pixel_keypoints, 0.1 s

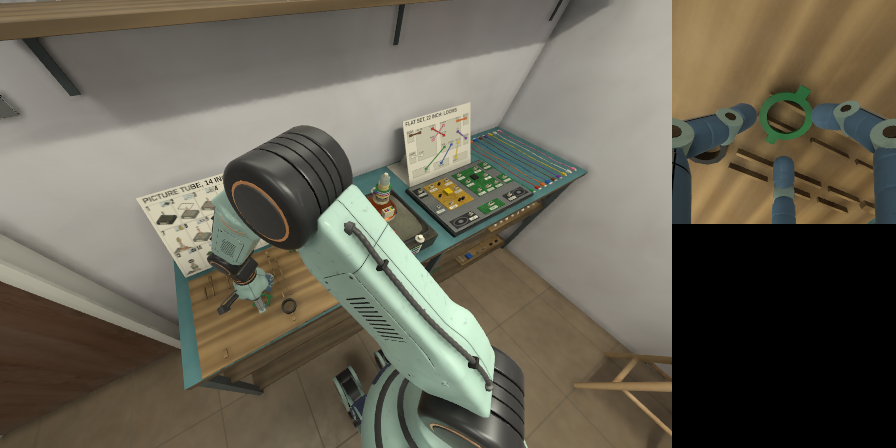R -237 230 702, 0 63 77, -48 -68 56, 48, tips 0 -32 146, 28 16 146, -28 16 147. Base. Camera 739, 0 -63 -77

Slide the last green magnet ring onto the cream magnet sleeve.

R415587522428624520422597519t500500500i500500500m500501500 B500500500
